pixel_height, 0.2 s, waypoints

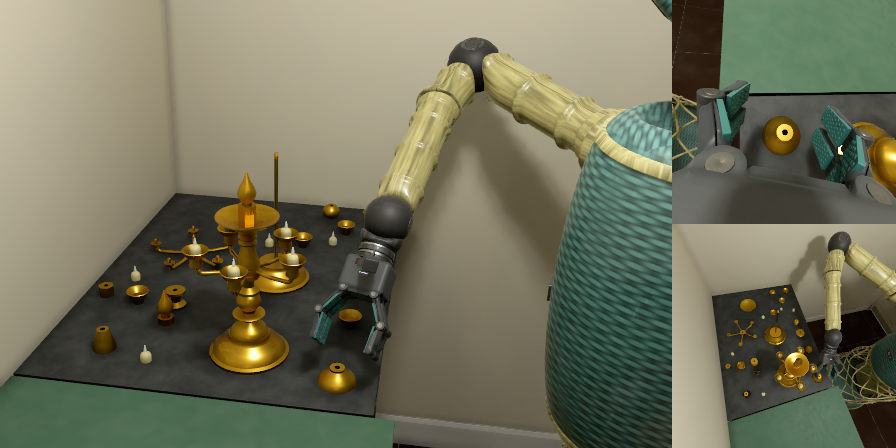R 39 686 1024, -31 70 -65, -90 1 44, 86. Camera 772, 1 42 91, 100 -3 0

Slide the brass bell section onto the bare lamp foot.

R342344079
